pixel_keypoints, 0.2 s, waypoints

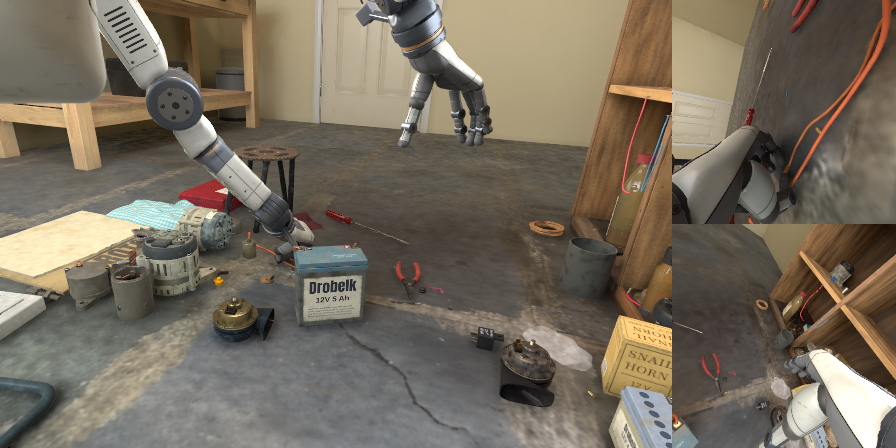R 153 -131 611, -4 93 37, 90 -13 43, 96, tips 15 -12 123, 21 106 124, 4 106 125, -13 107 122, -28 104 102. L -112 86 971, -35 66 67, -75 23 -62, 4, tips 17 -32 105, 18 -60 106, 6 -43 75, -10 -40 67, -21 -39 60. Camera 441, 4 -93 -37

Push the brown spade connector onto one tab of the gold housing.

R610243501568373500627368500 L467505498447556495457551500t502501502i499496504m500500500r500500500l500500500
